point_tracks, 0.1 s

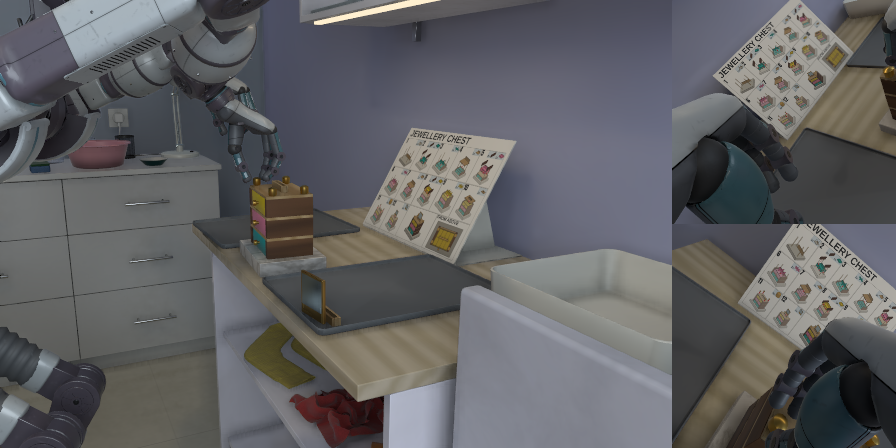R -180 -114 1344, 5 98 19, 90 -13 41, 21, tips 21 38 153, 34 78 155, 9 79 155. L -273 -254 1581, 5 97 23, -100 3 9, 28, tips 22 -34 153, 34 -83 155, 9 -82 154. Base. Camera 388, 0 -97 -23
0: (250.7, 117.9, 1.321)
1: (246.0, 173.0, 1.335)
2: (263.4, 171.4, 1.352)
3: (0.021, 0.038, 0.153)
4: (0.034, 0.078, 0.155)
5: (0.009, 0.079, 0.155)
10: (227.2, 80.1, 1.554)
11: (222.6, 127.3, 1.583)
12: (240.5, 126.4, 1.579)
13: (0.022, -0.034, 0.153)
14: (0.034, -0.083, 0.155)
15: (0.009, -0.082, 0.154)
base: (0.000, 0.000, 0.000)

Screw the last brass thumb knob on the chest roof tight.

0: (250.9, 118.1, 1.315)
1: (248.5, 173.7, 1.328)
2: (261.7, 171.1, 1.357)
10: (227.2, 80.1, 1.554)
11: (222.5, 127.3, 1.583)
12: (240.4, 126.4, 1.579)
